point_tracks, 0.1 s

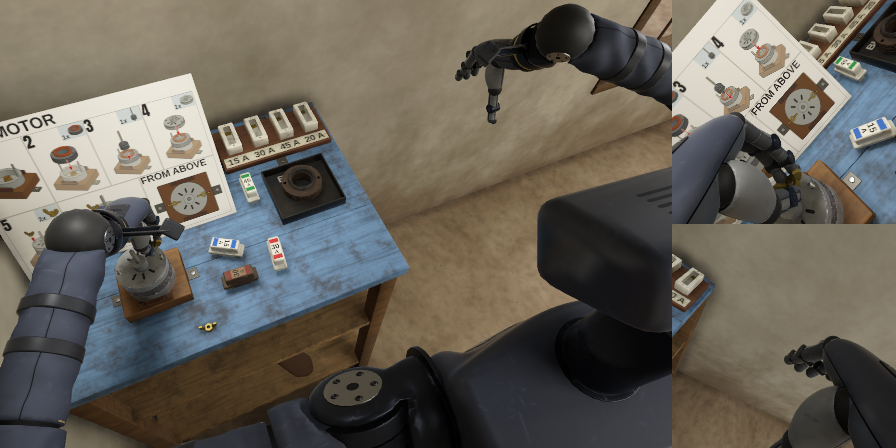R 259 -237 839, -3 53 84, -32 -81 50, 96, tips 15 -12 123, 21 106 124, 4 106 125, -13 107 122, -28 104 102. L -315 32 775, -3 53 85, 13 84 -53, 6, tips 15 -34 125, 24 -55 126, 6 -55 126, -10 -42 58, -21 -41 52. Base. Camera 844, 3 -54 -84
0: (497.8, 36.5, 0.737)
1: (491.3, 115.7, 0.810)
2: (461.5, 73.6, 0.868)
3: (0.015, -0.012, 0.123)
4: (0.021, 0.106, 0.124)
5: (0.004, 0.106, 0.125)
6: (-0.013, 0.107, 0.122)
7: (-0.028, 0.104, 0.102)
10: (124.3, 201.6, 0.674)
11: (149.0, 248.6, 0.768)
12: (150.3, 235.5, 0.782)
13: (0.015, -0.034, 0.125)
14: (0.024, -0.055, 0.126)
15: (0.006, -0.055, 0.126)
16: (-0.010, -0.042, 0.058)
17: (-0.021, -0.041, 0.052)
base: (0.000, 0.000, 0.000)

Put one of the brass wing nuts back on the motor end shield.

0: (497.9, 36.6, 0.737)
1: (491.4, 115.8, 0.810)
2: (461.6, 73.7, 0.868)
10: (130.3, 206.2, 0.700)
11: (153.5, 250.0, 0.796)
12: (154.4, 240.1, 0.806)
13: (0.016, -0.044, 0.122)
14: (0.023, -0.051, 0.124)
15: (0.006, -0.051, 0.123)
17: (-0.021, -0.040, 0.053)
